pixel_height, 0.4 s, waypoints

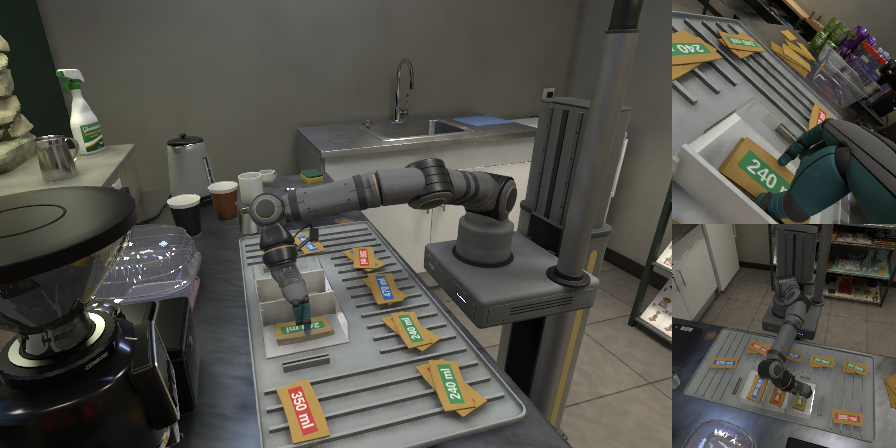R -75 477 635, 11 99 3, 27 0 -96, 22, tips 13 16 104, 13 63 105, 5 37 57. Base. Camera 509, -1 40 92, 100 3 0

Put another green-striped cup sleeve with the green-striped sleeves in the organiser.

R303321033500499503504t500498500i500502500m500500506 B500500500
